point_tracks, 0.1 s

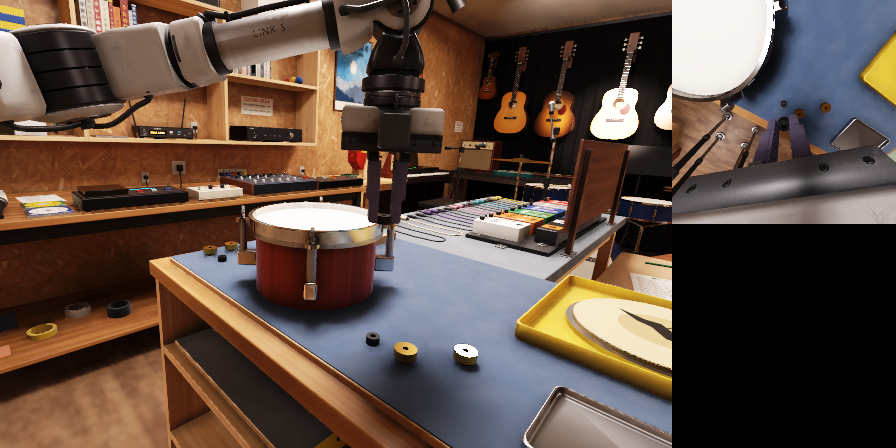R 58 -14 438, -4 97 24, 100 4 0, 16. Base. Camera 263, 5 -97 -24
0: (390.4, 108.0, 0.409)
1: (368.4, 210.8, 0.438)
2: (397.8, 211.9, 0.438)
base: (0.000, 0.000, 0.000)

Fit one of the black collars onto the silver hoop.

0: (349.6, 104.6, 0.425)
1: (337.2, 204.2, 0.453)
2: (353.0, 204.8, 0.454)
